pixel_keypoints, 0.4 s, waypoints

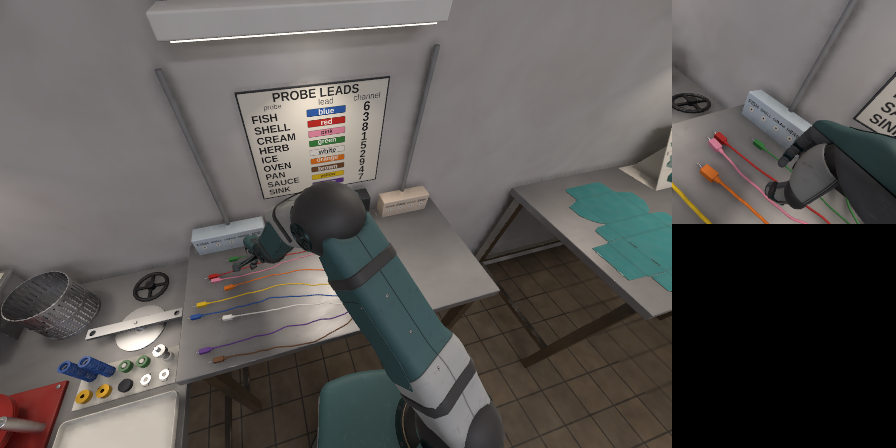R -276 120 862, -27 67 69, -43 -73 54, 14, tips 15 26 124, 15 67 126, 7 44 74. Base. Head 0 48. Camera 1661, 0 -67 -74

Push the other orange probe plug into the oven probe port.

R416542521404580504403570501t500501499i499499499m499500500 B500500500 E500499
